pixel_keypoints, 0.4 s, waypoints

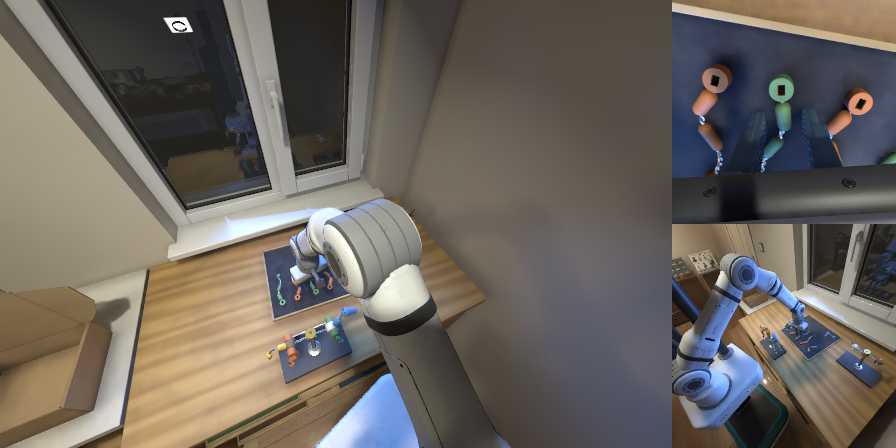R -85 210 785, 0 68 73, -83 41 -38, 31. Base. Head 52 47. Camera 1547, 0 -68 -73

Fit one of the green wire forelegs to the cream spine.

R472562508 B500500500 E500500
